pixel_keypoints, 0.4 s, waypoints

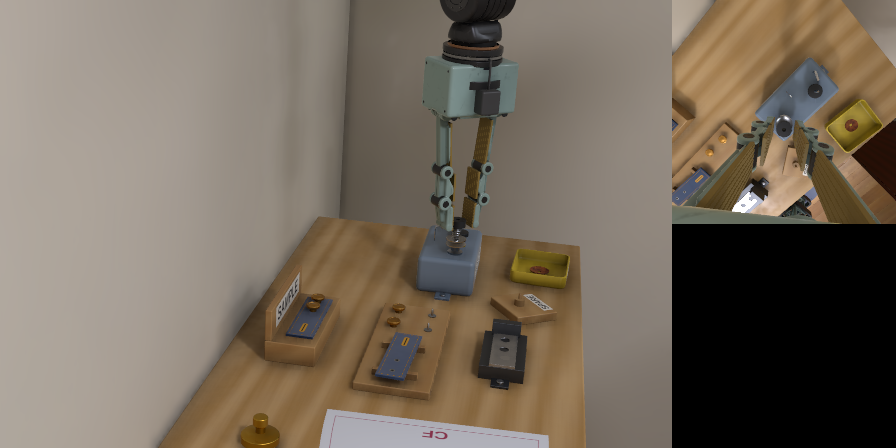R 191 -19 1628, -4 94 34, 90 -11 41, 34. Camera 1507, 5 -94 -34

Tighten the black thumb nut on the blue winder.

R627370500610482502631479498
